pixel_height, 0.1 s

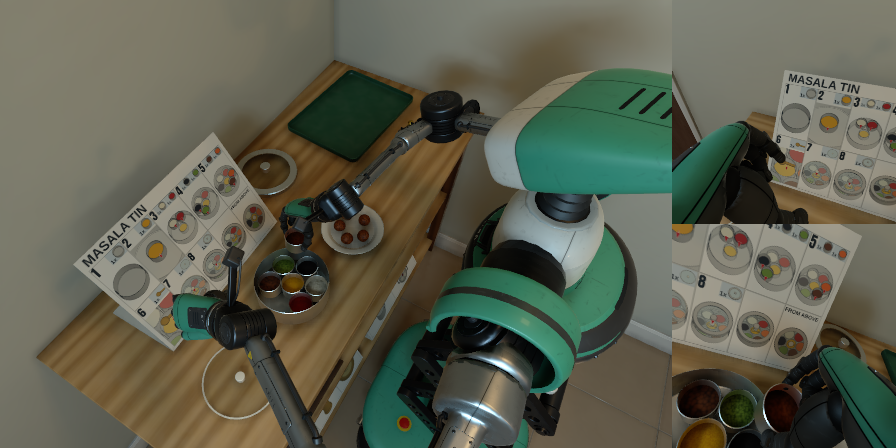R -98 880 595, -16 97 -16, -71 0 70, 32, tips 15 14 124, 14 78 126, 6 45 63, -10 42 56, -22 42 51. L -238 747 377, -4 79 62, 100 0 7, 37, tips 15 -11 124, 14 -82 125, 6 -44 74, -10 -40 66, -21 -39 60. Base. Camera 999, 0 81 59, 100 0 0

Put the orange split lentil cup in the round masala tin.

R289255116500492500485t501515498i502484498m500500500r500502499l501499501 L206295252500500500499t500500500i500501500m500500500r500500500l500500500 B500500500
